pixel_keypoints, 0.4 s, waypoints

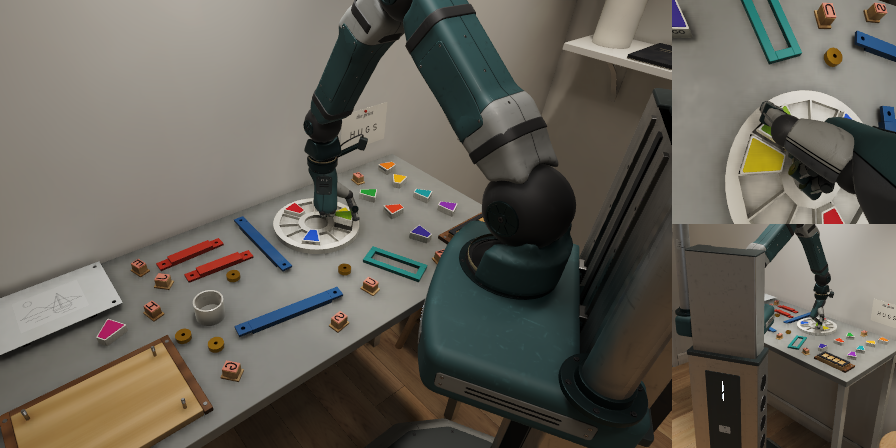R -16 -36 1127, 1 28 96, -7 96 -28, 0, tips 78 78 79, 22 43 63, 5 40 64. Base. Camera 672, 3 -80 -60

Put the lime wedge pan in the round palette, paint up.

R491458508493477507492489507t491505500i500500500 B500500500
